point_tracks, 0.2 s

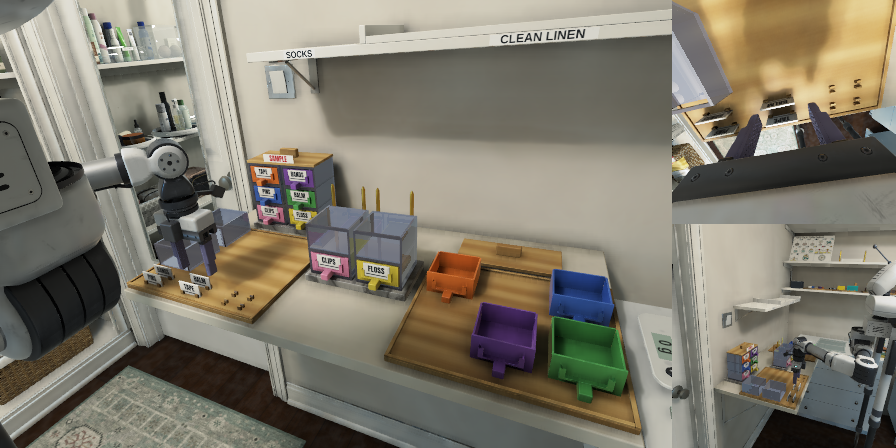R -283 84 800, 9 90 43, 89 12 -43, 65. Base. Camera 456, -8 -91 -42
0: (181.0, 210.5, 0.748)
1: (181.0, 260.9, 0.818)
2: (212.1, 267.8, 0.781)
base: (0.000, 0.000, 0.000)

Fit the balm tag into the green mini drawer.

0: (177.7, 211.9, 0.751)
1: (177.3, 262.2, 0.821)
2: (208.1, 269.4, 0.784)
